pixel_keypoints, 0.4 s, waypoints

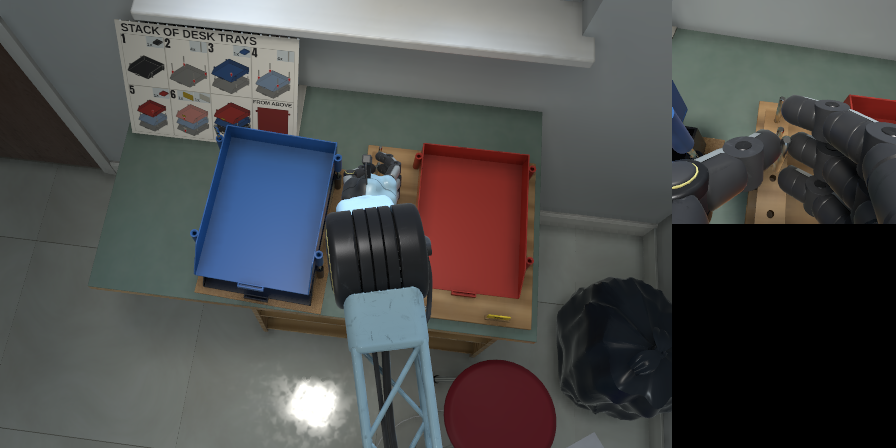R 89 -119 1484, 16 -50 85, 99 7 -14, 3, tips 0 -14 175, 30 7 177, 0 13 179, -30 7 177. Camera 1522, 0 -34 -94

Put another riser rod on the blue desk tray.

R495452417494411423502410424t500506497i500501500m500492497r500501500
